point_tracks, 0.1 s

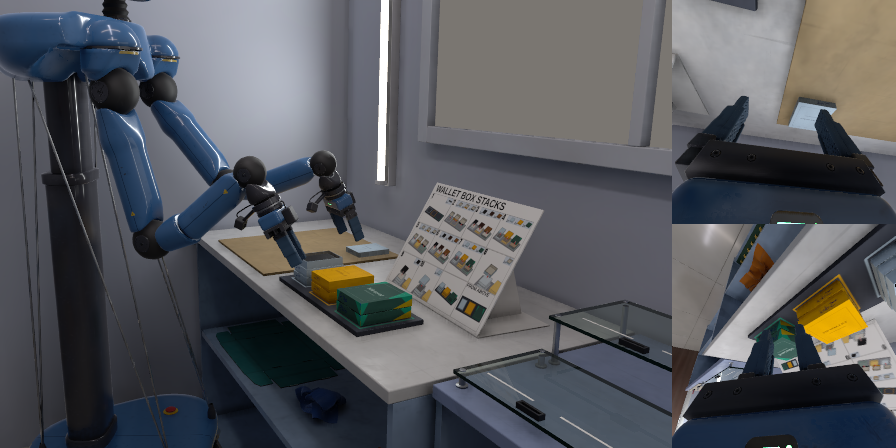R -90 79 1444, 47 88 11, 17 -21 96, 32. L 41 24 1836, 35 86 37, -45 -19 87, 94. Base. Camera 513, 1 -98 -21
0: (270.8, 211.6, 1.431)
1: (293.2, 260.4, 1.419)
2: (298.4, 254.5, 1.469)
10: (334.9, 195.3, 1.791)
11: (340.2, 227.5, 1.885)
12: (358.6, 235.4, 1.786)
base: (0.000, 0.000, 0.000)

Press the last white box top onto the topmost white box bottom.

0: (270.9, 211.6, 1.431)
1: (293.3, 260.4, 1.419)
2: (298.5, 254.5, 1.469)
10: (342.1, 196.6, 1.836)
11: (347.4, 227.6, 1.931)
12: (365.7, 235.3, 1.832)
